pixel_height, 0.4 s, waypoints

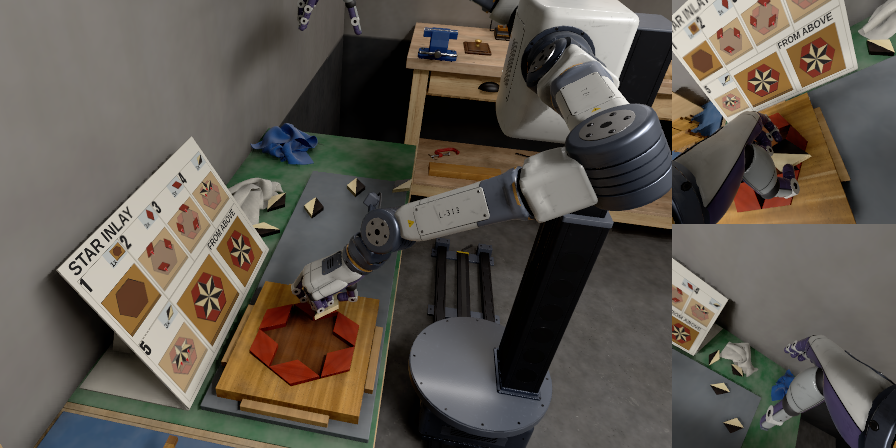R -2 268 1089, 0 100 0, -98 0 19, 96, tips 15 -12 123, 21 106 124, 4 106 125, -13 107 122, -28 104 102. L 6 644 661, 5 99 14, 100 -6 2, 24, tips 17 -20 107, 16 -73 108, 6 -45 64, -10 -42 57, -22 -41 52. Camera 711, 2 58 82, 100 -4 0

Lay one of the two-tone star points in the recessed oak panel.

R329025443 L301325067505514498484t500490497i502510496m500500499r500500499l500499499
